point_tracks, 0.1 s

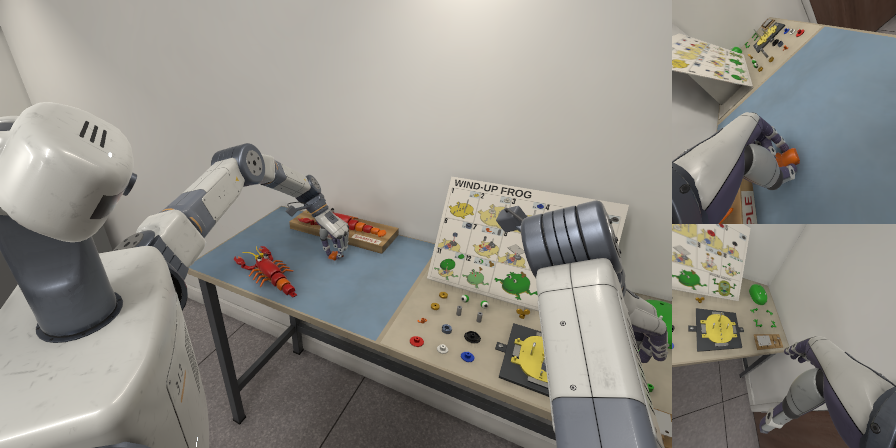R 327 166 503, 3 88 48, 96 -17 24, 96, tips 15 -12 123, 21 106 124, 4 106 125, -13 107 122, -28 104 102. L -5 94 1229, 4 88 48, -83 -24 50, 11, tips 15 -27 124, 15 -63 126, 7 -44 74, -10 -40 65, -21 -39 59. Base. Camera 685, -3 -88 -48
0: (615.8, 275.3, 0.446)
1: (550.2, 361.9, 0.489)
2: (621.9, 340.0, 0.517)
3: (0.015, -0.012, 0.123)
4: (0.021, 0.106, 0.124)
5: (0.004, 0.106, 0.125)
6: (-0.013, 0.107, 0.122)
7: (-0.028, 0.104, 0.102)
10: (331.7, 219.4, 1.171)
11: (329.2, 251.5, 1.237)
12: (337.4, 254.2, 1.221)
13: (0.015, -0.027, 0.124)
14: (0.015, -0.063, 0.126)
15: (0.007, -0.044, 0.074)
16: (-0.010, -0.040, 0.065)
17: (-0.021, -0.039, 0.059)
base: (0.000, 0.000, 0.000)

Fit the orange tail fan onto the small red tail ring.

0: (615.6, 275.2, 0.446)
1: (550.1, 361.8, 0.489)
2: (621.8, 339.9, 0.517)
10: (331.7, 218.8, 1.171)
11: (330.6, 251.4, 1.233)
12: (335.9, 253.2, 1.223)
13: (0.016, -0.037, 0.122)
14: (0.016, -0.055, 0.123)
15: (0.007, -0.044, 0.071)
16: (-0.010, -0.040, 0.063)
17: (-0.021, -0.039, 0.056)
